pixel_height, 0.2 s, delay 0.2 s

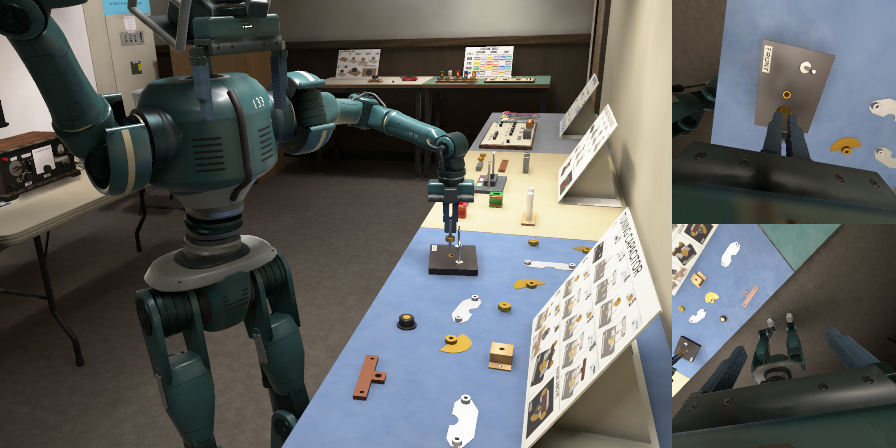R -134 121 847, 0 100 0, -76 0 -65, 110. L 267 527 1411, 0 100 -1, 98 -1 -21, 7. Base. Camera 631, -1 34 94, 100 4 0

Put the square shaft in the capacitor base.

R244105510 L450227100500497500493 B500500500
